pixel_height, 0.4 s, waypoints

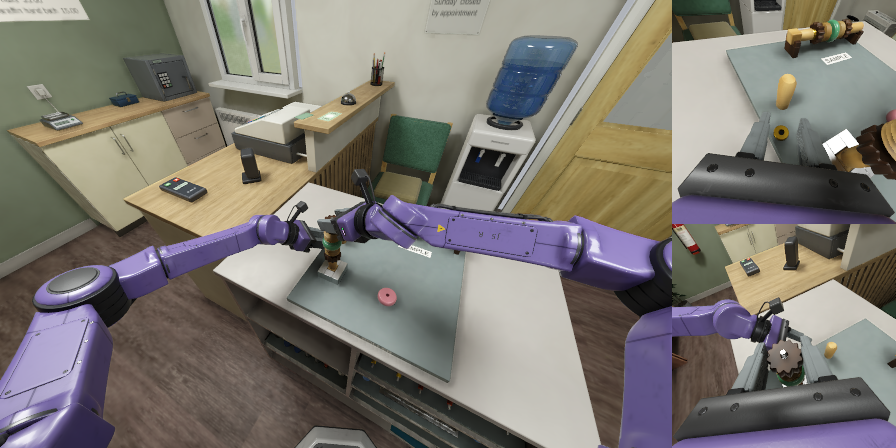R -11 373 415, -57 54 62, 74 1 67, 46. L -35 541 508, 73 57 37, 46 0 -89, 39. Base. Camera 606, 0 68 73, 100 0 0

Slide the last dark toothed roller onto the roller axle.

R331223221500500499490 L324238066 B500500500
